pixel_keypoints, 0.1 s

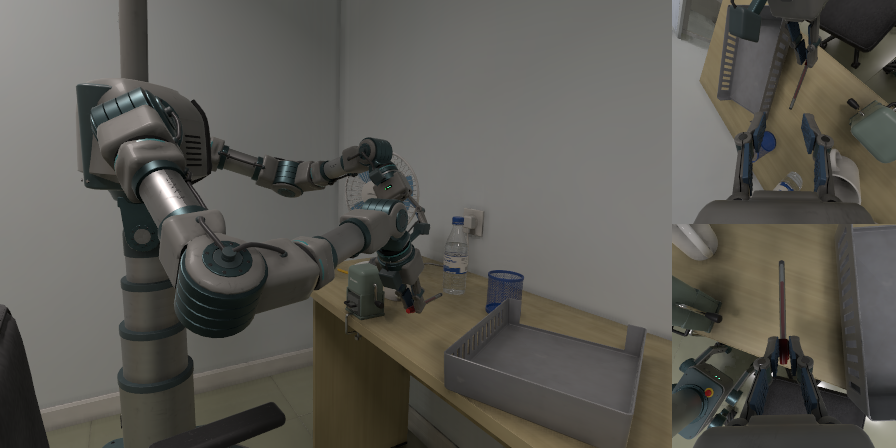R 155 157 813, 34 76 55, 76 12 -63, 13. L 171 15 909, 36 86 -36, -79 48 38, 47. Base. Camera 383, 1 -99 -17

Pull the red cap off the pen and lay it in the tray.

R573545481577607484586610497 L559476488570555489595533488 B500500500
